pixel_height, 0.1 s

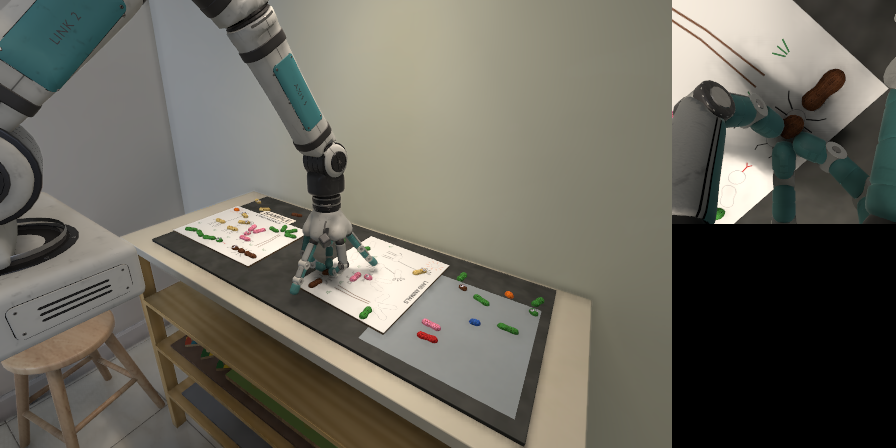R -2 425 648, 5 100 -8, -57 10 82, 12, tips 0 -14 134, 105 -34 136, 9 12 133, -7 10 132, -103 -34 138. Base. Camera 453, 1 43 90, 100 -3 0

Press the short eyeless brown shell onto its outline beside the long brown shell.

R327271025498497499488t500503498i500500500m499496497r500500500l496499496 B500500500
